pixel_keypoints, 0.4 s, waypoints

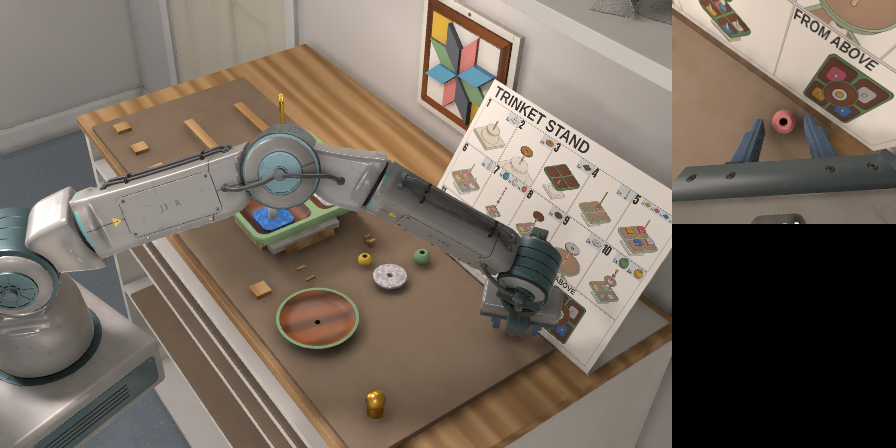R 282 156 1289, 11 43 90, 96 17 -20, 47. Base. Camera 995, 0 -76 -65

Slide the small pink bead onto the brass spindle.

R683611508656644507698656507 B500500500
